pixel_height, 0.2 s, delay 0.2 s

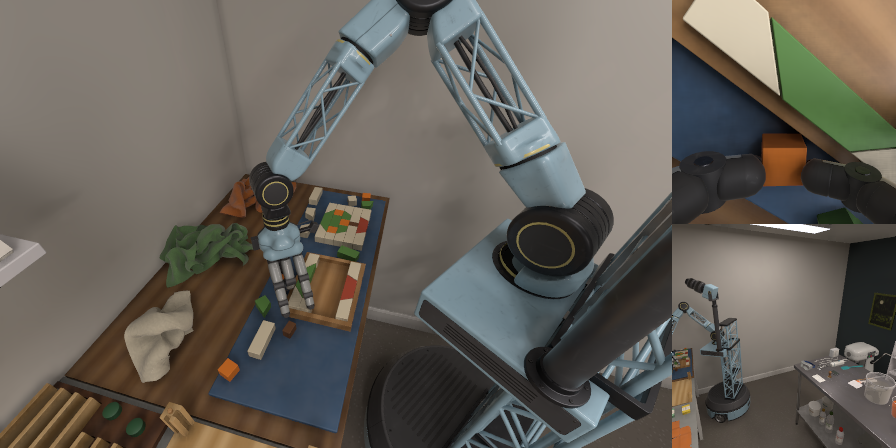R -115 651 529, 5 99 -10, 39 -11 -91, 22, tips 0 -24 157, 30 117 163, 0 21 160, -30 115 165. Camera 687, 2 65 76, 100 -3 0

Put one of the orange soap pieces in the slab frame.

R284272056500502500485t500502499i500490506m500496498r500493505
